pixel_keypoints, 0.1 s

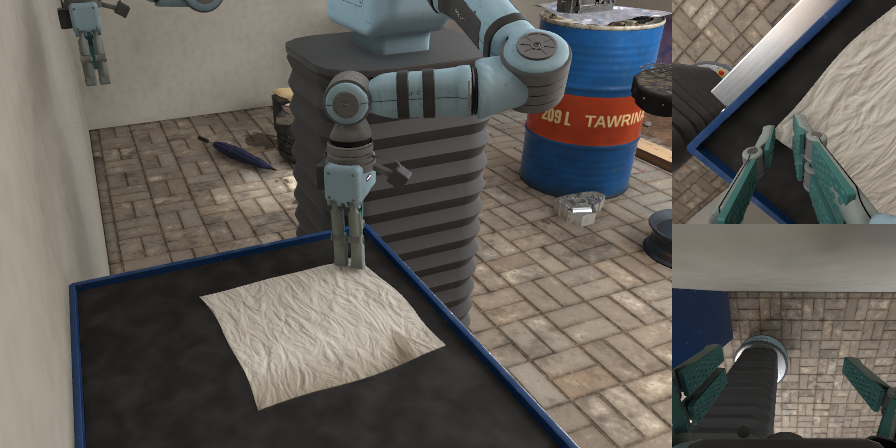R -484 -299 1270, 2 88 47, -37 -43 82, 120. L 25 40 933, 4 90 44, -34 43 -84, 19. Camera 1456, -2 -88 -47

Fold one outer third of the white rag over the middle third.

R250188500 L514433502512551507519536498
